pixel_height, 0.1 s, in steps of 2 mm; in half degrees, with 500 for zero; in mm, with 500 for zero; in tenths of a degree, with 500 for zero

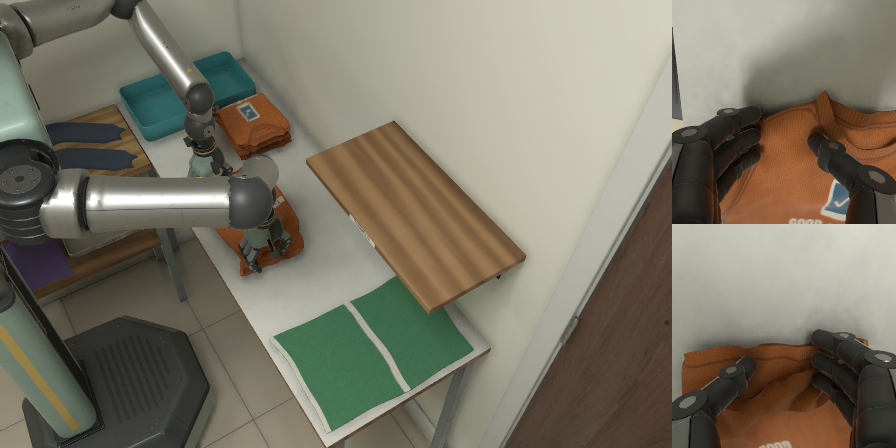R -163 1349 971, 0 100 0, -89 0 -45, 51, tips 0 -35 145, 23 33 147, 0 33 146, -23 34 147. L -328 1350 1203, 0 100 0, 79 0 61, 44, tips 0 32 145, 23 -30 147, 0 -30 146, -23 -30 147. Base. Camera 2130, 1 78 62, 100 -1 0

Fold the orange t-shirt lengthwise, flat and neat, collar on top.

R267256390500500500501t500500500i500500500m500500500r500500500 L212187389500500500501t500500500i500500500m500499500r500500500 B500500500
